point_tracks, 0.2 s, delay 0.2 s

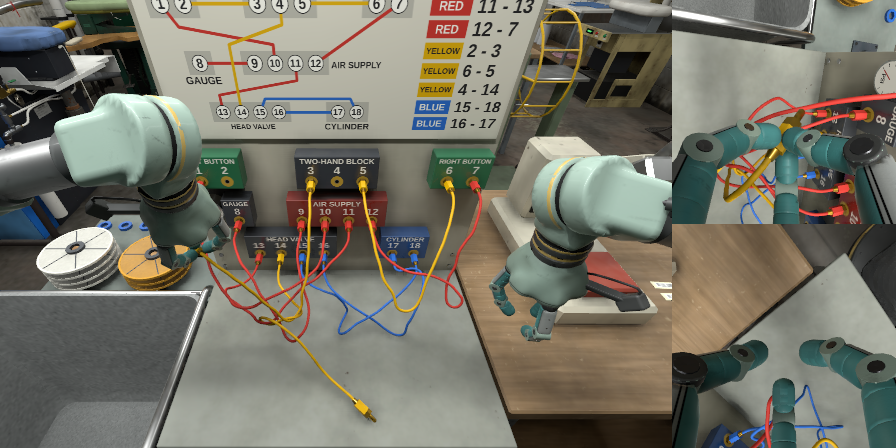R 291 141 506, 13 72 68, -93 32 -16, 28, tips 0 -22 147, 19 11 147, -19 11 147. L -217 37 511, -17 49 85, -58 -75 31, 6, tips 0 7 143, 10 -5 144, -14 -5 145. Base. Head 0 40. Camera 1535, 0 -76 -65
0: (548.1, 264.9, 0.424)
1: (536.8, 309.0, 0.510)
2: (510.9, 320.4, 0.502)
3: (0.000, -0.022, 0.147)
4: (0.019, 0.011, 0.147)
5: (-0.019, 0.011, 0.147)
10: (177.1, 205.6, 0.408)
11: (191.8, 240.4, 0.515)
12: (199.4, 253.5, 0.507)
13: (0.000, 0.007, 0.143)
14: (0.010, -0.005, 0.144)
15: (-0.014, -0.005, 0.145)
base: (0.000, 0.000, 0.000)
head: (0.002, 0.703)

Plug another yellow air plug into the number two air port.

0: (548.0, 264.9, 0.425)
1: (536.9, 309.0, 0.510)
2: (510.9, 320.4, 0.502)
10: (183.7, 171.6, 0.458)
11: (214.8, 191.5, 0.577)
12: (213.9, 204.2, 0.572)
13: (-0.001, 0.008, 0.143)
14: (-0.009, -0.004, 0.133)
15: (0.010, 0.001, 0.130)
